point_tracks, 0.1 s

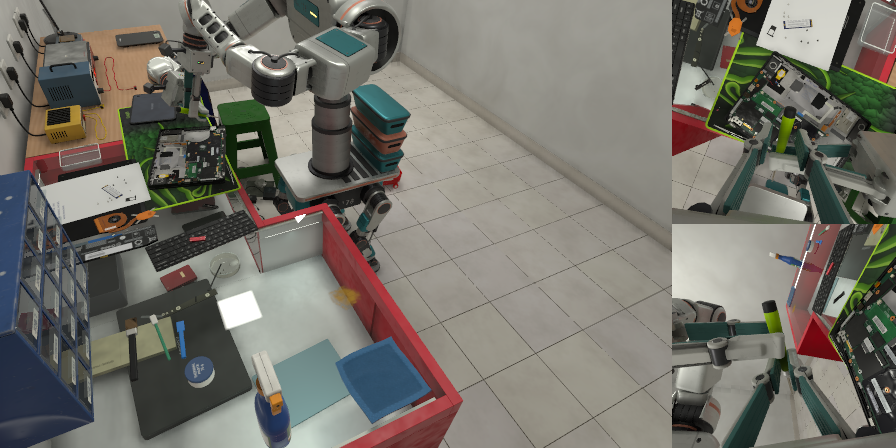R -411 -337 1270, 65 63 -42, -45 77 45, 12. L -432 -345 1234, -25 80 54, -58 -57 58, 34. Camera 1595, 3 -73 -68
0: (180.9, 93.0, 1.321)
1: (201.9, 107.9, 1.263)
2: (198.8, 117.1, 1.277)
10: (192.4, 66.2, 1.170)
11: (186.3, 103.2, 1.250)
12: (193.1, 110.7, 1.218)

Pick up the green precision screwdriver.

0: (181.4, 93.9, 1.323)
1: (201.9, 110.3, 1.267)
2: (197.7, 118.0, 1.276)
